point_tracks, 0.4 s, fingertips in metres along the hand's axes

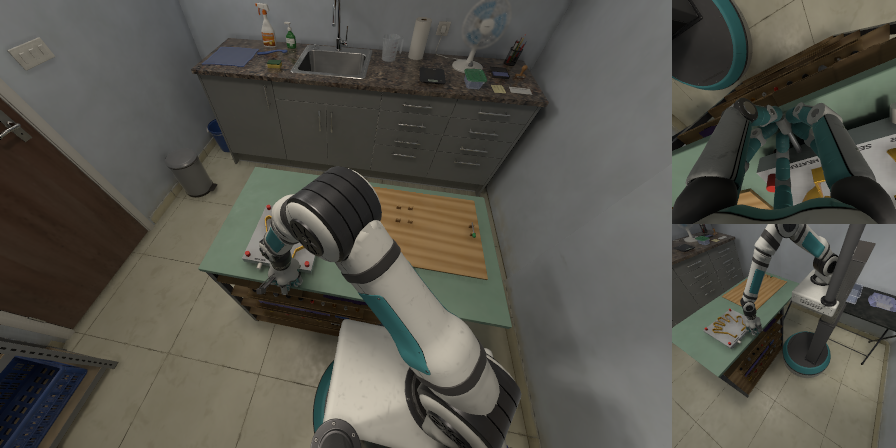R -172 211 887, -1 60 80, 0 -80 60, 21, tips 0 -17 145, 15 -3 146, 11 13 143, -15 17 144, -15 -5 147. Base. Head 12 54. Camera 1699, 0 -58 -81
0: (282.1, 266.0, 0.791)
1: (286.9, 286.7, 0.874)
2: (288.2, 275.9, 0.899)
3 thumb: (0.000, -0.017, 0.145)
4 index: (0.015, -0.003, 0.146)
5 middle: (0.011, 0.013, 0.143)
6 ring: (-0.015, 0.017, 0.144)
7 little: (-0.015, -0.005, 0.147)
base: (0.000, 0.000, 0.000)
head: (0.201, 0.949)

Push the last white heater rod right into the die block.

0: (280.3, 272.3, 0.775)
1: (286.7, 287.6, 0.873)
2: (288.3, 274.0, 0.894)
3 thumb: (0.000, -0.022, 0.145)
4 index: (0.020, -0.006, 0.146)
5 middle: (0.013, 0.017, 0.143)
6 ring: (-0.016, 0.021, 0.144)
7 little: (-0.020, -0.007, 0.146)
